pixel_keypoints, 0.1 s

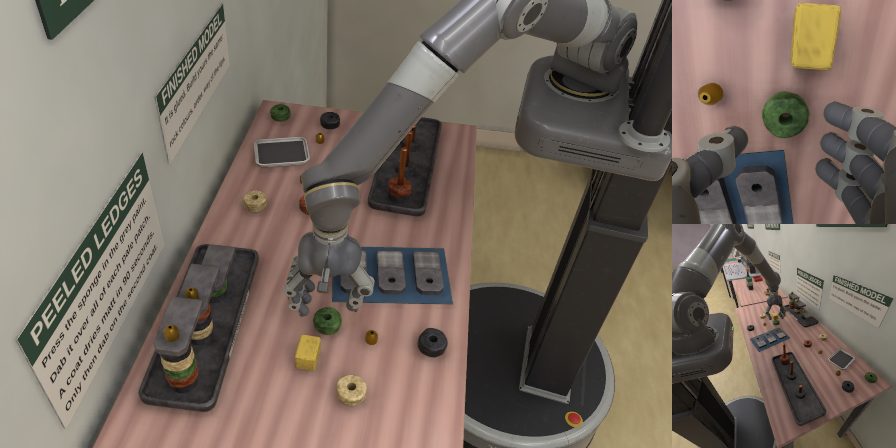R -13 143 1224, -2 72 70, -99 -13 11, 68, tips 0 -46 176, 30 44 178, 0 45 178, -30 44 178. Base. Camera 1027, 2 -72 -69

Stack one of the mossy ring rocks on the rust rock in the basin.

R492547498515617498467606498t500500500i500500500m500500500r500500500 B500500500
